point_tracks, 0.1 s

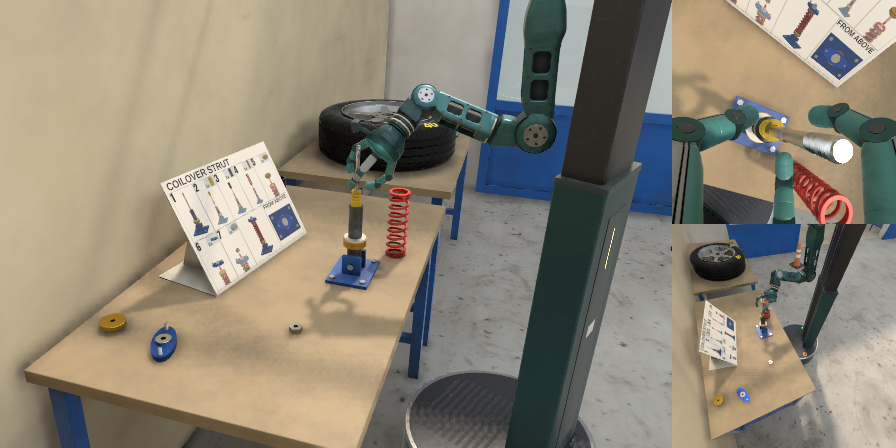R 55 -112 1434, -55 66 51, 36 -36 86, 52, tips 0 -35 153, 29 17 152, -29 17 152. Base. Camera 1450, 2 -91 -41
0: (386.3, 141.6, 1.373)
1: (352.4, 181.7, 1.403)
2: (362.0, 173.2, 1.465)
3: (0.000, -0.035, 0.153)
4: (0.029, 0.017, 0.152)
5: (-0.029, 0.017, 0.152)
base: (0.000, 0.000, 0.000)

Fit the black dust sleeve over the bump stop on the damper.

0: (380.5, 127.9, 1.376)
1: (346.8, 168.1, 1.407)
2: (357.5, 160.3, 1.469)
4: (0.030, 0.017, 0.152)
5: (-0.030, 0.017, 0.152)
